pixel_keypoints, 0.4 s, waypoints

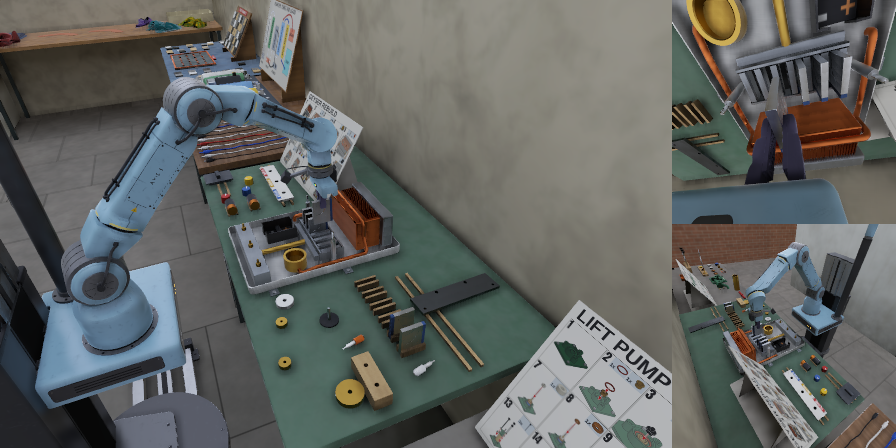R -42 -64 1192, 2 82 57, -37 -52 77, 9. Base. Camera 772, -3 -82 -57

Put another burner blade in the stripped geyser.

R482422521485480523482475517
